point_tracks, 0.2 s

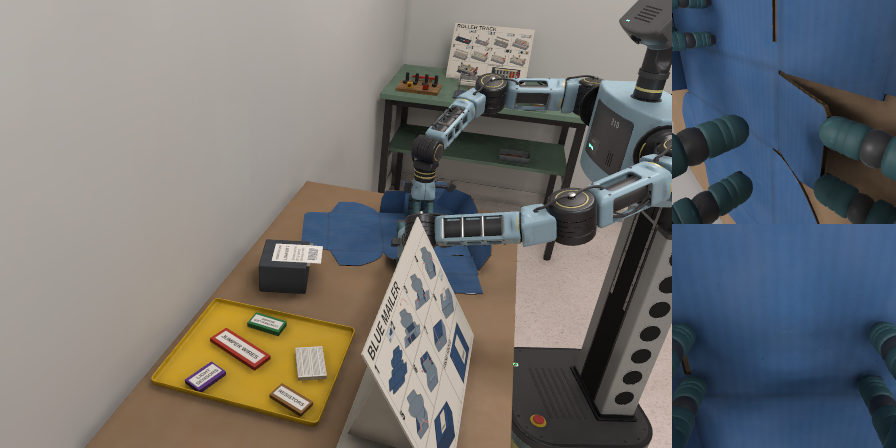R 239 -9 1626, -4 87 49, 0 49 -87, 100, tips 19 -59 131, 19 57 131, -19 57 131, -19 -59 131. L 176 71 1432, -3 24 97, -3 97 -24, 33, tips 19 24 109, 19 -25 109, -19 -25 110, -19 25 109. Base. Camera 795, 4 -87 -49
0: (422.6, 182.2, 1.567)
1: (415.3, 210.3, 1.678)
2: (420.6, 230.4, 1.573)
3: (0.019, -0.059, 0.131)
4: (0.019, 0.057, 0.131)
5: (-0.019, 0.057, 0.131)
6: (-0.019, -0.059, 0.131)
10: (412.2, 240.9, 1.315)
11: (404.5, 261.1, 1.425)
12: (404.5, 240.6, 1.438)
13: (0.019, 0.024, 0.109)
14: (0.019, -0.025, 0.109)
15: (-0.019, -0.025, 0.110)
16: (-0.019, 0.025, 0.109)
base: (0.000, 0.000, 0.000)

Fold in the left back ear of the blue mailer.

0: (422.3, 186.3, 1.573)
1: (415.1, 214.1, 1.683)
2: (420.1, 233.9, 1.582)
3: (0.019, -0.054, 0.132)
4: (0.019, 0.058, 0.132)
5: (-0.019, 0.056, 0.132)
6: (-0.019, -0.054, 0.133)
10: (411.7, 231.3, 1.325)
11: (404.1, 249.7, 1.438)
12: (404.2, 229.0, 1.448)
13: (0.019, 0.024, 0.110)
14: (0.019, -0.025, 0.110)
16: (-0.019, 0.025, 0.110)
